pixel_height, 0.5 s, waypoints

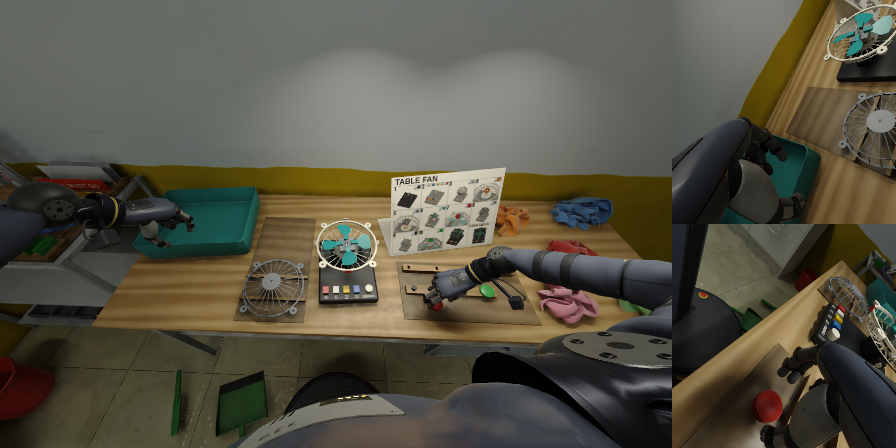R 330 699 262, 0 100 -1, -98 0 -17, 58, tips 15 11 125, 24 83 125, 6 83 125, -10 40 66, -22 39 59. L -392 447 332, -7 100 5, -58 0 -82, 26, tips 15 -19 124, 15 -76 125, 6 -44 74, -10 -40 66, -21 -39 60. Camera 752, 0 77 64, 100 0 0

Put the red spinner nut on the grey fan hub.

R436303023500500500501t500499500i500500500m500500500r500500500l500500500 L177234304500500500501t500500500i500500500m500500500r500500500l500500500
